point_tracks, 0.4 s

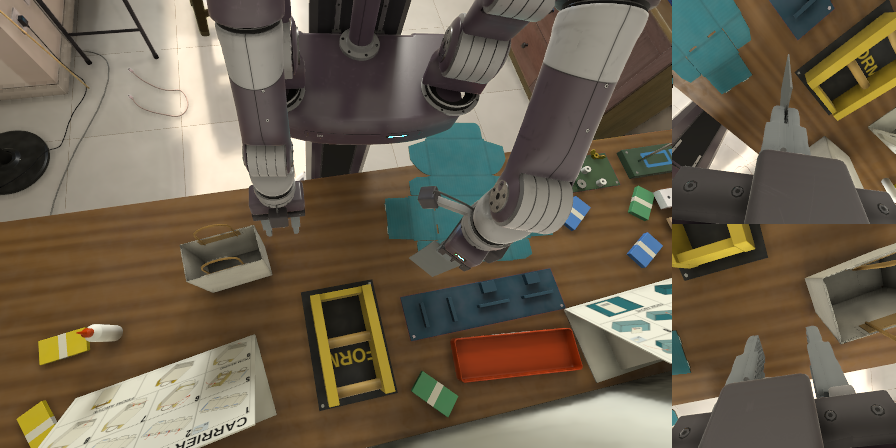R -111 5 681, -5 49 87, -99 10 -11, 44. L 195 45 574, -8 31 95, -63 72 -29, 2. Base. Camera 907, 8 -32 -94
0: (275.2, 192.7, 0.577)
1: (296.8, 224.0, 0.685)
2: (265.8, 227.1, 0.678)
10: (481.1, 228.3, 0.460)
11: (443.5, 253.4, 0.571)
12: (450.2, 244.1, 0.577)
base: (0.000, 0.000, 0.000)

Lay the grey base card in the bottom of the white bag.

0: (274.0, 191.2, 0.577)
1: (295.9, 222.9, 0.685)
2: (264.9, 226.0, 0.678)
10: (479.6, 226.0, 0.460)
11: (442.1, 252.2, 0.570)
12: (449.4, 242.0, 0.577)
base: (-0.050, -0.012, -0.150)
